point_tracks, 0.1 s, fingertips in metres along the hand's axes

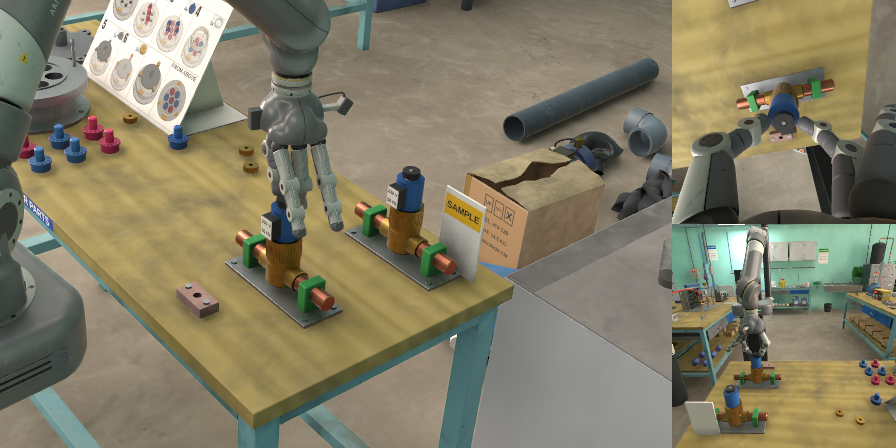R -77 -49 1504, -7 85 52, 41 50 -76, 36, tips 0 -31 176, 30 122 159, 0 29 178, -30 124 157. Camera 932, 7 -85 -52
0: (288.9, 122.6, 1.441)
1: (279.0, 183.5, 1.525)
2: (292.4, 200.6, 1.482)
3 thumb: (0.000, -0.031, 0.176)
4 index: (0.030, 0.122, 0.159)
5 middle: (0.000, 0.029, 0.178)
6 ring: (-0.030, 0.124, 0.157)

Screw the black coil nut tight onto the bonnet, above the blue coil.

0: (288.7, 122.6, 1.441)
1: (272.0, 185.7, 1.518)
2: (299.2, 198.3, 1.490)
3 thumb: (0.000, -0.030, 0.176)
4 index: (0.030, 0.125, 0.156)
5 middle: (0.000, 0.028, 0.178)
6 ring: (-0.030, 0.125, 0.157)
